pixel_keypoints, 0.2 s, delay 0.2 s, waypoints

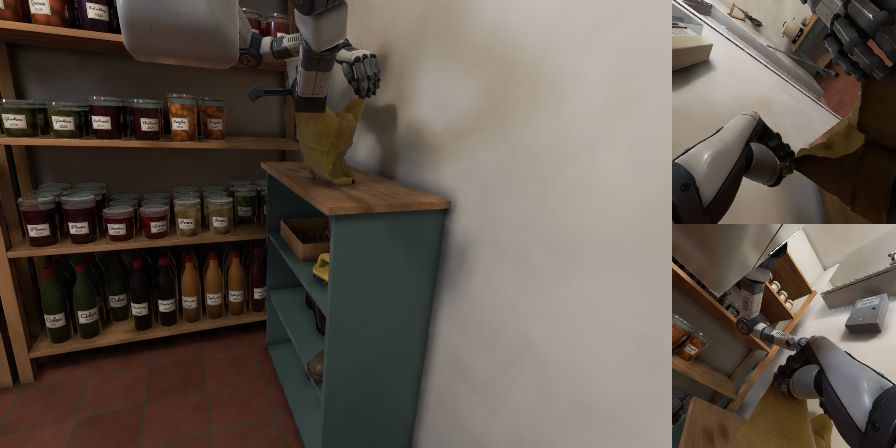R -97 -320 875, -14 10 98, -6 -99 9, 0, tips 15 40 126, 22 49 125, 4 49 127, -13 47 122, -28 48 109. L 75 -341 947, 34 94 12, -43 4 90, 0, tips 15 -32 124, 21 -45 124, 4 -45 125, -12 -47 122, -27 -49 109. Camera 982, 6 -96 -29

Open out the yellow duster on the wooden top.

R464252516458296513458284512t502516495i499492498m501494497r500500500 L516225510529295517535289510t501496499i499501500m500501500l500500500
